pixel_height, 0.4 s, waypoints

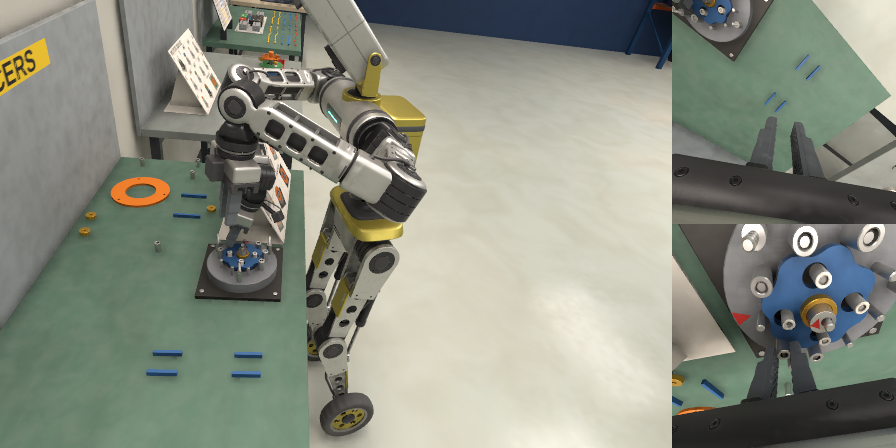R -190 748 969, -34 94 -2, 7 0 -100, 15. L -138 472 683, -10 99 -6, 53 0 -85, 18. Base. Camera 824, 7 56 82, 99 -12 0

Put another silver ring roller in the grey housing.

R230239073500500500515 L227214352 B500500500
